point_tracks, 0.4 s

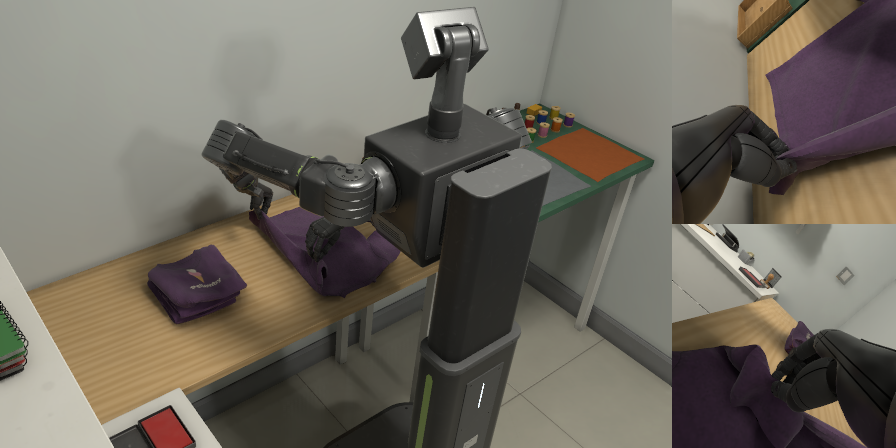R -43 81 1784, -32 88 35, -71 3 -71, 0, tips 14 38 102, 19 49 105, 4 48 104, -10 44 102, -24 45 92. L -204 -23 1929, -11 86 51, -60 35 -72, 0, tips 12 -36 103, 14 -46 106, 3 -45 105, -11 -38 102, -23 -41 92. Base. Camera 1181, 3 -81 -59
0: (333.1, 212.9, 1.741)
1: (320.8, 255.1, 1.791)
2: (315.1, 255.6, 1.777)
3: (0.014, 0.038, 0.102)
4: (0.019, 0.049, 0.105)
5: (0.004, 0.048, 0.104)
6: (-0.010, 0.044, 0.102)
7: (-0.024, 0.045, 0.092)
10: (262.5, 175.1, 1.869)
11: (257.3, 215.8, 1.922)
12: (262.3, 213.3, 1.936)
13: (0.012, -0.036, 0.103)
14: (0.014, -0.046, 0.106)
15: (0.003, -0.045, 0.105)
16: (-0.011, -0.038, 0.102)
17: (-0.023, -0.041, 0.092)
base: (0.000, 0.000, 0.000)

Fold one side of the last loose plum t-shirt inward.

0: (340.5, 215.2, 1.768)
1: (326.6, 257.5, 1.810)
2: (321.3, 257.7, 1.795)
3: (0.015, 0.051, 0.096)
4: (0.017, 0.037, 0.100)
5: (0.004, 0.045, 0.103)
6: (-0.010, 0.043, 0.102)
10: (275.0, 173.3, 1.899)
11: (262.3, 214.4, 1.934)
12: (267.5, 213.5, 1.949)
13: (0.015, -0.054, 0.095)
14: (0.016, -0.033, 0.101)
15: (0.004, -0.040, 0.103)
16: (-0.011, -0.039, 0.102)
